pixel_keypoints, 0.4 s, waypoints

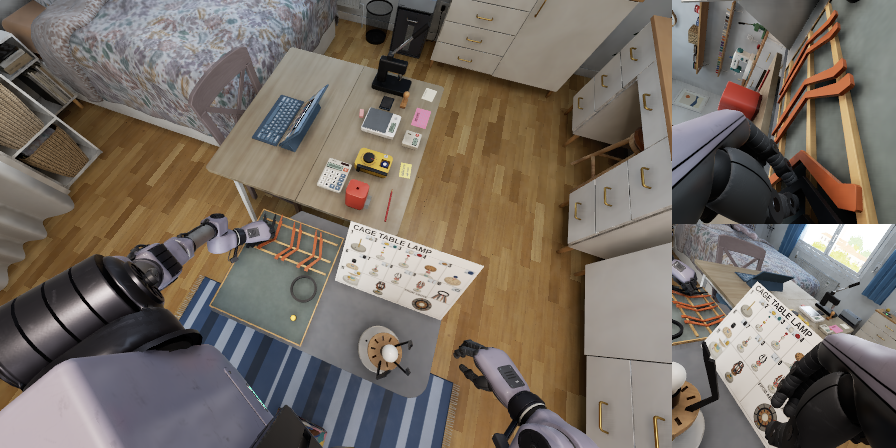R 307 335 613, -19 33 93, -14 -94 31, 13, tips 15 33 124, 22 61 126, 5 61 125, -11 40 66, -27 38 60. L -277 35 1052, 12 -11 99, -98 17 14, 0, tips 14 -38 124, 21 -57 125, 5 -44 67, -11 -40 59, -27 -38 54. Base. Head 44 67. Camera 1008, 0 -39 -92

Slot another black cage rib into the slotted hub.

R663714506625713502620687505t500499500i500500499m500501500r500500500l500500500 L420517495t504487496i499512496m500499496r500499498l500499498 B500500500
